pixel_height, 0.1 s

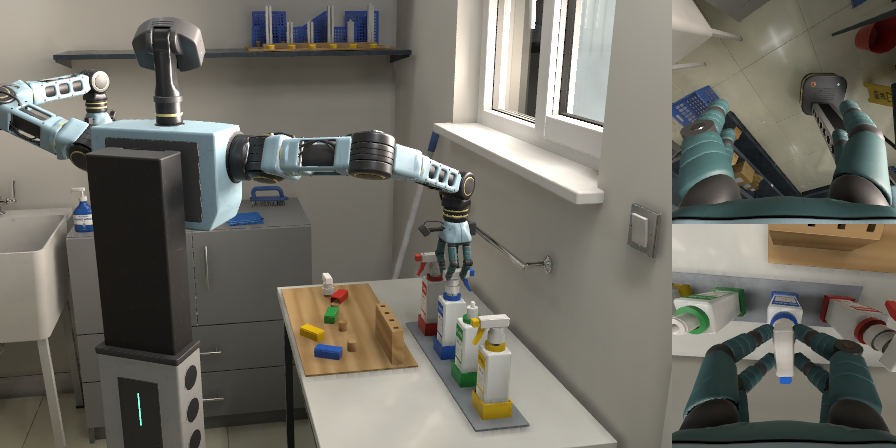R 284 612 1667, 0 100 0, -25 0 97, 16, tips 19 -17 130, 19 16 130, -19 17 130, -19 -15 130. L -688 404 2080, 0 100 0, 95 0 -31, 112, tips 19 66 131, 19 -66 131, -19 -66 131, -19 66 131. Base. Camera 840, 0 28 96, 100 0 0

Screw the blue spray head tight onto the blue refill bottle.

R452271228500509500501t500498500i500502500m500502500r500498500 L100157436
